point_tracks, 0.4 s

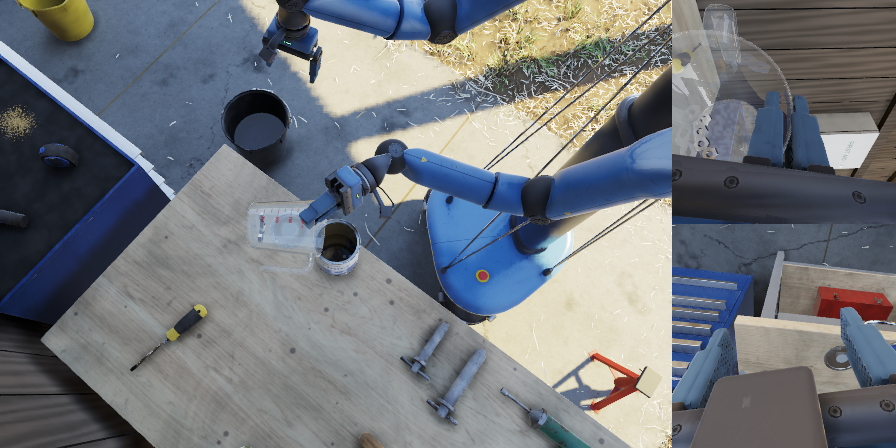R -98 -351 1143, -9 35 93, 93 38 -5, 94. L -55 -11 1023, -78 58 -23, -9 -47 -88, 10. Camera 1222, 0 -31 -95
0: (291.7, 28.4, 1.031)
1: (267.8, 57.0, 1.146)
2: (314.8, 75.3, 1.140)
10: (353.5, 183.7, 1.050)
11: (306.3, 214.0, 1.010)
12: (308.4, 221.2, 1.036)

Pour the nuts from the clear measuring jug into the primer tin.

0: (291.9, 28.4, 1.031)
1: (268.0, 57.0, 1.146)
2: (315.0, 75.3, 1.140)
10: (362.7, 187.9, 1.069)
11: (319.1, 216.6, 1.015)
12: (318.2, 221.1, 1.033)
